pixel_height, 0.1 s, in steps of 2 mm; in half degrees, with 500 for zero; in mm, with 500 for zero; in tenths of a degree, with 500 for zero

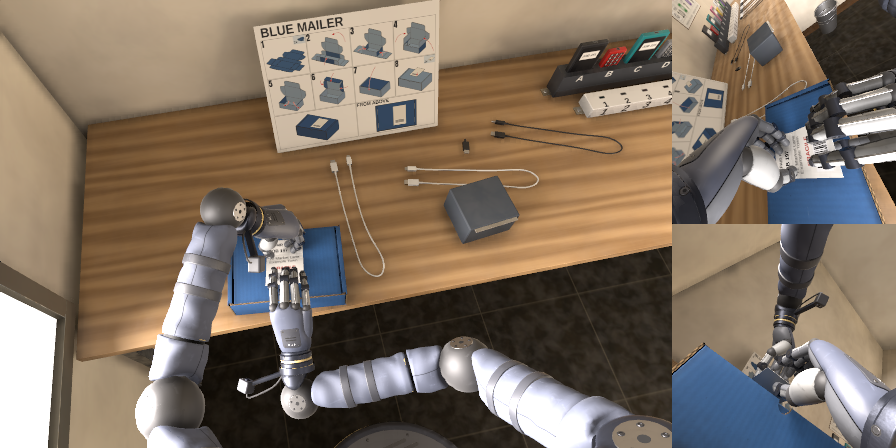R -112 876 313, -7 26 96, -10 -96 25, 17, tips 16 38 125, 28 70 129, 3 71 126, -12 74 122, -28 77 109. L -121 882 382, -16 99 -7, -89 -17 -43, 30, tips 15 -26 125, 21 -74 127, 4 -68 126, -13 -68 122, -27 -70 110. Base. Camera 1777, -1 89 45, 100 1 0

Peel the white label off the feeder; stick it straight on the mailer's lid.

R282280450500500500499t500501500i500500500m500500500r500499500l500500500 L278252443499500502497t500500500i500506499m500500500r500499500l500500500 B500500500
